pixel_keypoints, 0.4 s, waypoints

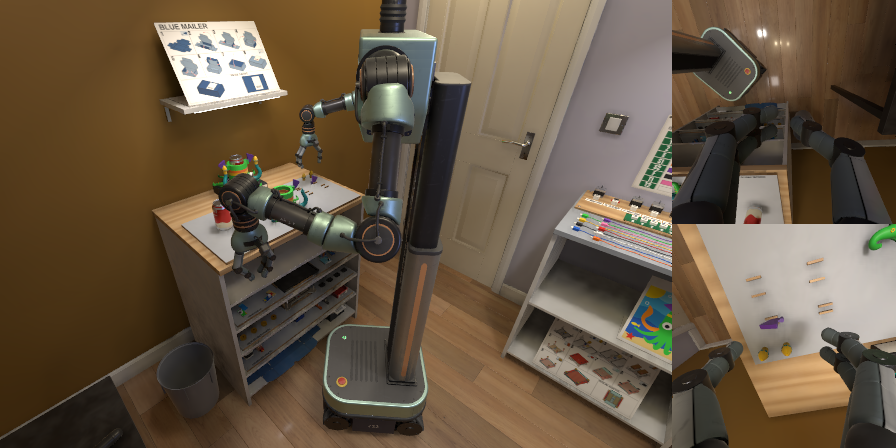R -129 -299 1647, -1 84 54, -82 30 -49, 87, tips 0 -55 146, 12 49 147, -12 49 147. L -206 126 876, 3 83 56, -79 36 -50, 13, tips 0 16 145, 12 -15 147, -12 -15 147. Base. Camera 1625, 1 -84 -54

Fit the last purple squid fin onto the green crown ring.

R475376511483413492467411530t500513500i500482500m500482500 L412515500415574502425568498t500500500i500500500m500501500 B500500500
